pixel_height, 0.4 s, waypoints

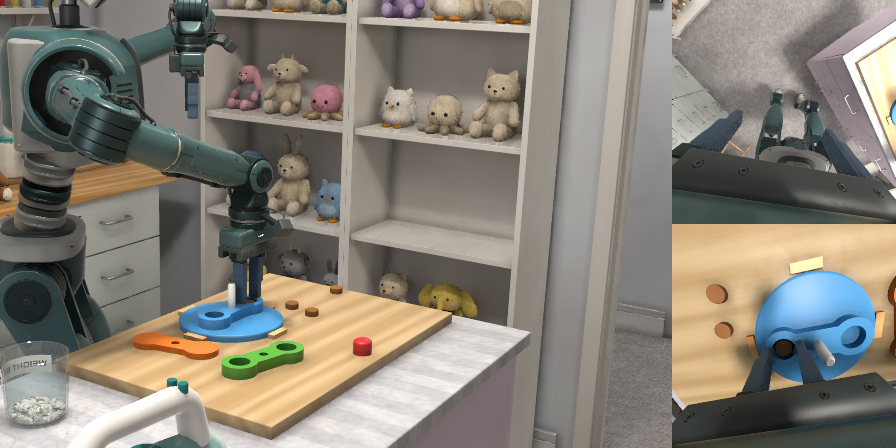R -135 523 1589, -1 100 0, -49 0 -87, 32. L -297 269 2047, 0 100 0, 19 0 -98, 110. Base. Camera 585, 1 24 97, 100 -3 0

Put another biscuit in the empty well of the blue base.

R265279079500512500510 B500500500
